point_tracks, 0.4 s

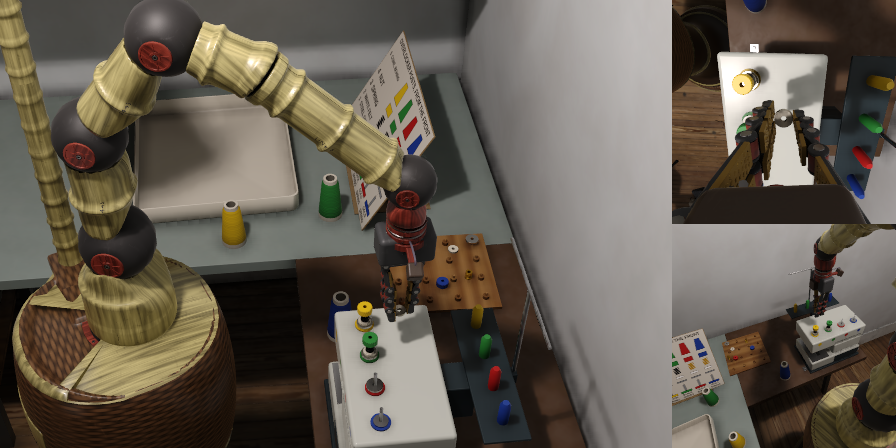R 108 135 1631, -1 71 70, 98 -12 13, 21. Base. Camera 1521, 0 -73 -69
0: (402.8, 253.6, 1.547)
1: (386.9, 304.0, 1.628)
2: (410.7, 300.9, 1.634)
base: (0.000, 0.000, 0.000)

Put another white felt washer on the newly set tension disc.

0: (383.5, 296.3, 1.480)
1: (368.4, 346.9, 1.561)
2: (392.1, 343.9, 1.565)
